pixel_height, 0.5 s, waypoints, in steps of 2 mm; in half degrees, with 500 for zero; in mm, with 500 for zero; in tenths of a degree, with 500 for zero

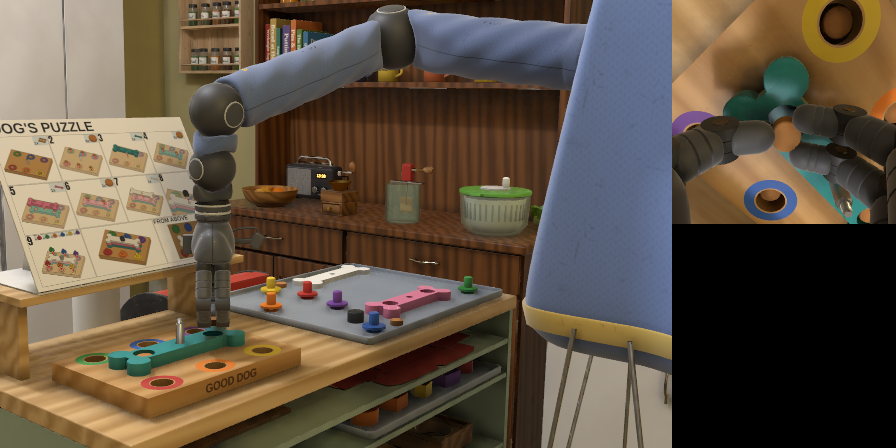R -201 388 1373, 0 100 1, 13 1 -99, 11, tips 0 -18 158, 15 15 159, -15 15 160. Base. Camera 1338, 0 15 99, 100 -1 0

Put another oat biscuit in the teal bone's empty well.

R212329469500500500489t500503499i500497499m500498499 B500500500
